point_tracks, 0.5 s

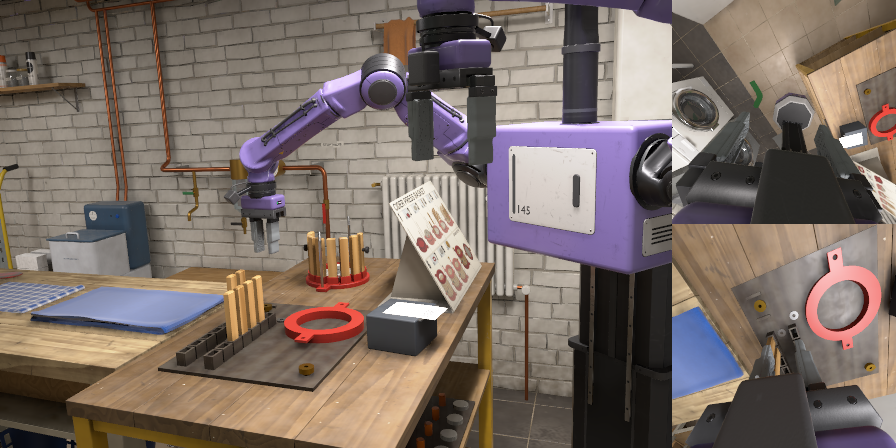R -163 54 1417, 6 98 19, 85 5 -53, 32. L 135 -85 717, 6 98 19, -49 -13 86, 94. Base. Camera 494, -6 -98 -19
0: (261.3, 195.5, 1.394)
1: (256.8, 245.4, 1.431)
2: (274.2, 247.1, 1.403)
10: (446.6, 46.0, 0.695)
11: (419.4, 149.5, 0.766)
12: (482.7, 152.7, 0.668)
base: (0.000, 0.000, 0.000)

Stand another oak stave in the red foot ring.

0: (249.0, 208.3, 1.322)
1: (243.2, 261.2, 1.354)
2: (263.6, 262.2, 1.335)
10: (446.5, 46.0, 0.695)
11: (419.3, 149.6, 0.766)
12: (482.6, 152.8, 0.668)
